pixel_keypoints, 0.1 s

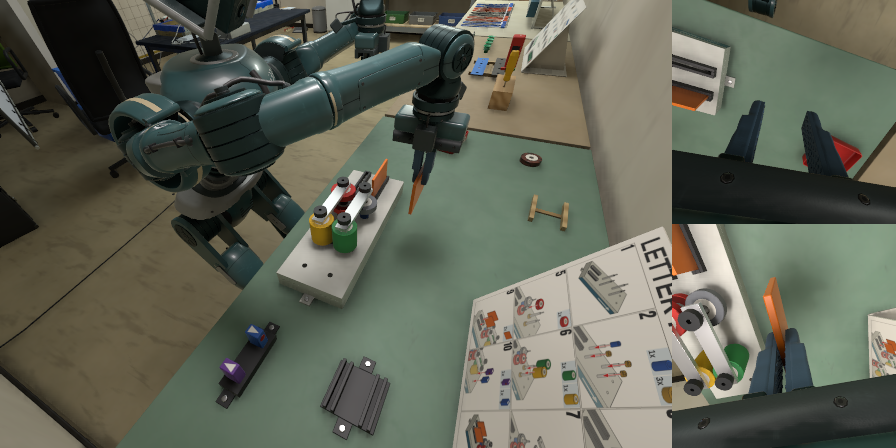R 160 -90 566, 4 72 70, 90 28 -34, 5. L 90 -377 805, 5 71 70, 36 -67 65, 37. Base. Camera 542, -5 -71 -70

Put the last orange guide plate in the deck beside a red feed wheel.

R587315576573402564582406568 L534211500 B500500500
